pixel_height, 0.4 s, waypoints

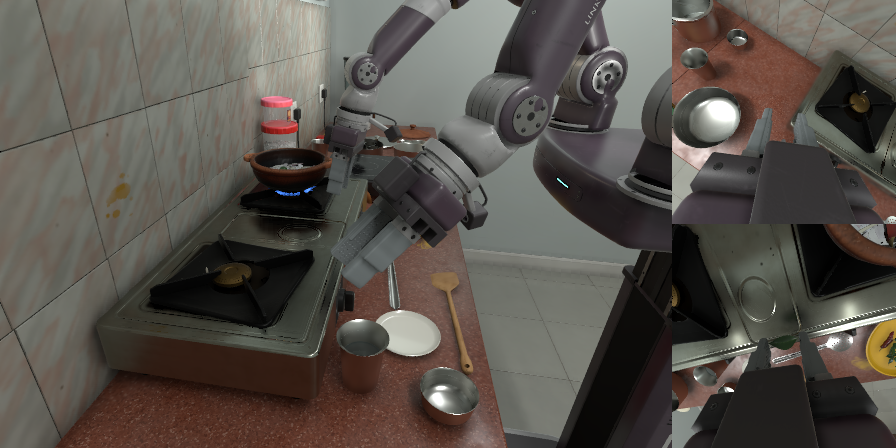R 10 295 780, -19 98 -3, 28 9 96, 43. L 22 230 373, -68 71 -18, -26 -1 97, 34. Base. Camera 511, 1 44 90, 100 -2 0

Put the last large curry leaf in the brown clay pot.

R307152246508497511499 L350261281 B500500500
